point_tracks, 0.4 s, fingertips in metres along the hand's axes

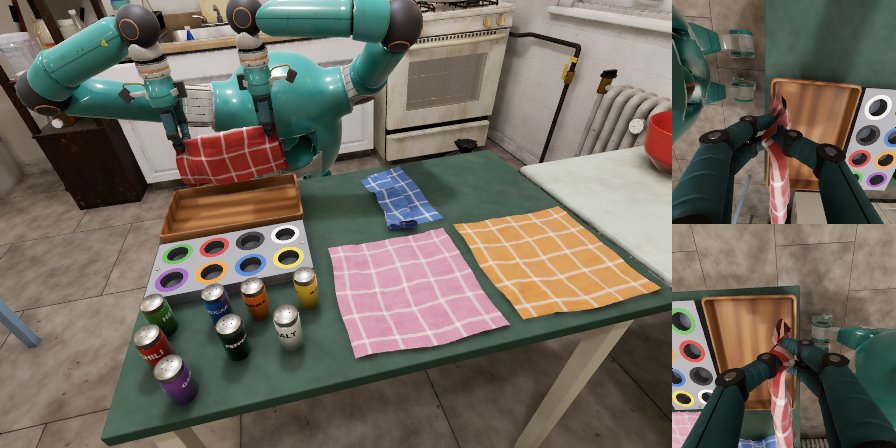R -350 -181 784, 6 79 62, -21 -59 78, 0, tips 0 -5 146, 12 5 148, -12 3 145. L -157 -212 802, 6 79 61, 22 59 -78, 0, tips 0 -6 141, 12 -17 145, -12 -17 144. Base. Camera 480, -6 -79 -61
0: (160.4, 88.7, 0.710)
1: (179.4, 144.9, 0.776)
2: (180.6, 141.3, 0.792)
3 thumb: (0.000, -0.005, 0.146)
4 index: (0.012, 0.005, 0.148)
5 middle: (-0.012, 0.003, 0.145)
10: (256.9, 77.2, 0.729)
11: (267.6, 133.1, 0.794)
12: (267.1, 129.8, 0.810)
13 thumb: (0.000, -0.006, 0.141)
14 index: (0.012, -0.017, 0.145)
15 middle: (-0.012, -0.017, 0.144)
base: (0.000, 0.000, 0.000)

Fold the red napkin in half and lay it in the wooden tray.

0: (160.7, 88.6, 0.710)
1: (179.7, 144.8, 0.776)
2: (180.9, 141.1, 0.791)
3 thumb: (0.000, 0.026, 0.124)
4 index: (0.012, -0.021, 0.132)
5 middle: (-0.012, -0.019, 0.133)
10: (257.4, 77.1, 0.729)
11: (268.0, 133.0, 0.794)
12: (267.4, 129.7, 0.810)
13 thumb: (0.000, -0.025, 0.127)
14 index: (0.012, 0.003, 0.137)
15 middle: (-0.012, 0.000, 0.137)
base: (0.000, -0.013, 0.000)
